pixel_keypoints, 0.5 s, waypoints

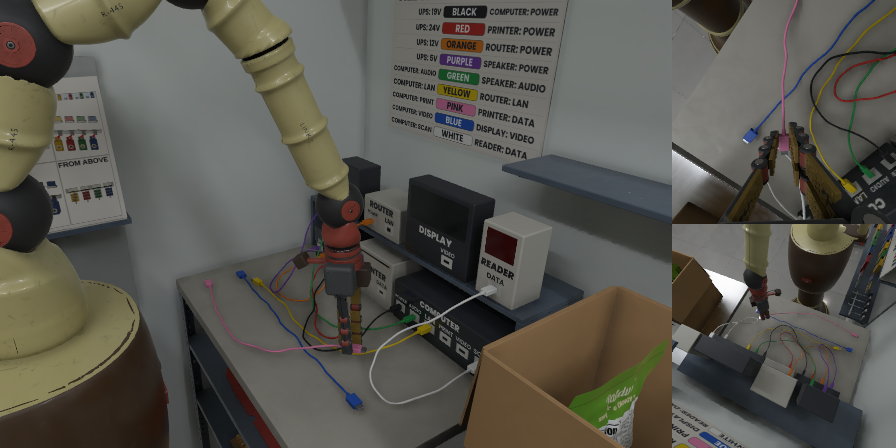R 24 223 946, 6 92 37, 24 -38 89, 16. Base. Camera 660, 0 -92 -40

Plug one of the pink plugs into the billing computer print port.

R558580534561663542555652533 B500500500
